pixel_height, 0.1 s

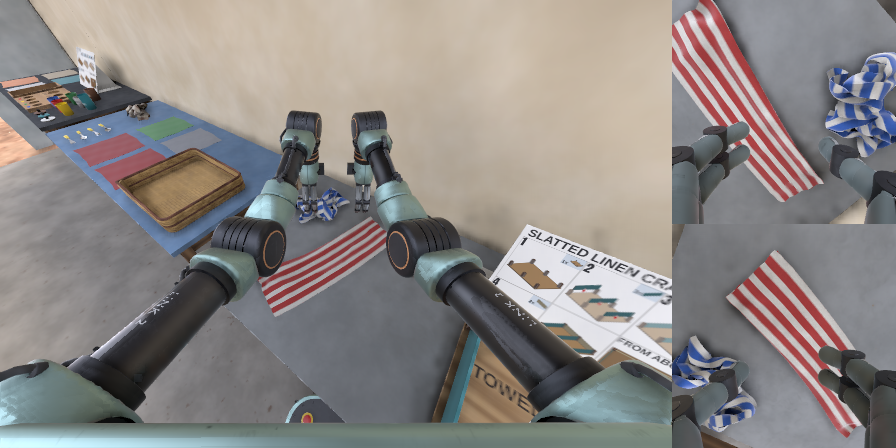R 76 480 532, -1 100 0, -1 0 -100, 62, tips 0 -40 145, 12 39 146, -12 39 146. L -75 480 531, 0 100 0, -1 0 100, 62, tips 0 40 146, 12 -39 147, -12 -39 147. Base. Head 0 48. Camera 695, 0 74 67, 100 0 0

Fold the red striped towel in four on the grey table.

R359199215500500500501t500500500i500500500m500500500 L311199215500500500501t500500500i500500500m500500500 B495547457
